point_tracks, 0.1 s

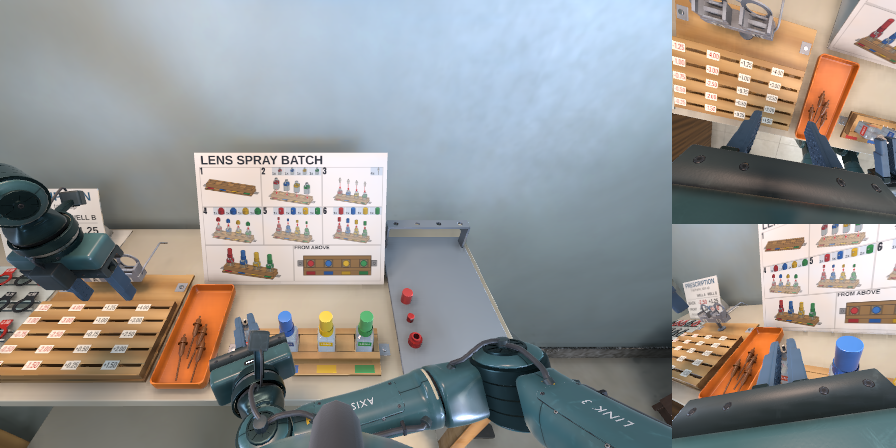R -157 173 516, -38 -38 84, 92 -26 30, 10. L -377 111 488, -1 69 72, 100 -1 2, 60. Base. Head 0 40. Camera 1363, 0 -76 -64
0: (255.2, 379.8, 0.415)
1: (235.8, 325.9, 0.512)
2: (253.0, 319.8, 0.520)
10: (56.3, 244.0, 0.401)
11: (130.0, 290.7, 0.489)
12: (80.4, 291.2, 0.487)
base: (0.000, 0.000, 0.000)
head: (0.001, 0.700)

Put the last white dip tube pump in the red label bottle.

0: (255.2, 379.6, 0.415)
1: (231.7, 327.4, 0.510)
2: (257.0, 318.4, 0.523)
10: (56.3, 243.9, 0.401)
11: (130.0, 290.6, 0.489)
12: (80.4, 291.2, 0.487)
head: (-0.001, 0.700)
